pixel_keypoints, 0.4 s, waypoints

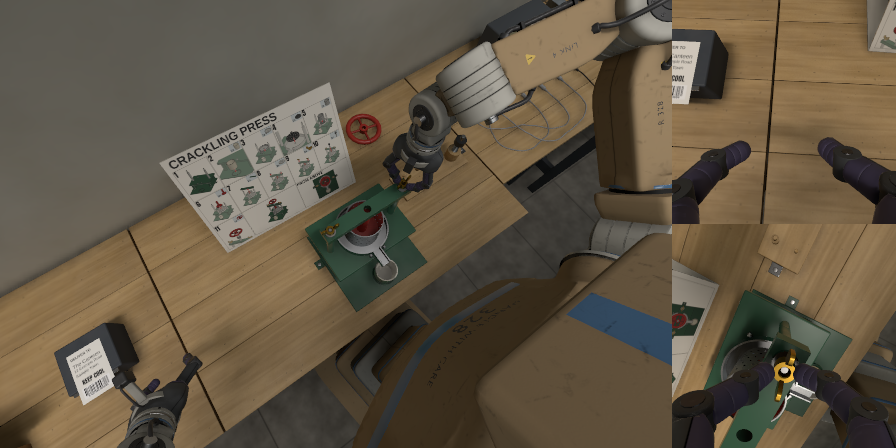R 145 -90 676, -2 34 94, 85 50 -16, 14, tips 0 -15 146, 0 15 147. L -309 278 591, -33 -7 94, 77 -59 22, 52, tips 0 35 146, 0 -34 147. Base. Camera 855, 1 -34 -94

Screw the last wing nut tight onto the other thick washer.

R566389494543426498564445492t500487500i500513499 L322780500353699501316742499t500500500i500499500 B500500500
